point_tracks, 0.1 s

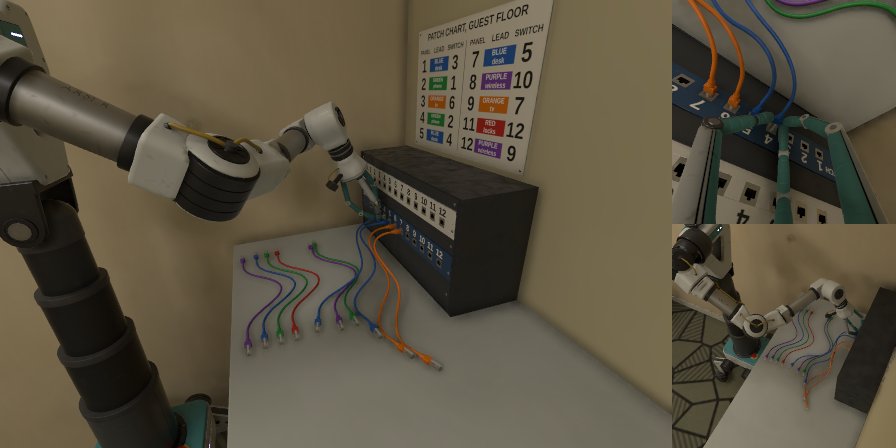R 109 -25 892, 45 72 54, -37 -40 84, 10, tips 0 -23 200, 5 2 201, -5 2 201. Base. Camera 1262, -6 -92 -40
0: (356.2, 180.2, 0.828)
1: (376.5, 216.0, 0.879)
2: (371.4, 212.0, 0.905)
3: (0.000, -0.023, 0.200)
4: (0.005, 0.002, 0.201)
5: (-0.005, 0.002, 0.201)
base: (0.000, 0.000, 0.000)

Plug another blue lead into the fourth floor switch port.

0: (351.1, 182.3, 0.825)
1: (371.1, 218.0, 0.878)
2: (367.0, 215.4, 0.897)
3: (0.000, -0.018, 0.200)
4: (0.002, 0.001, 0.199)
5: (-0.002, 0.001, 0.200)
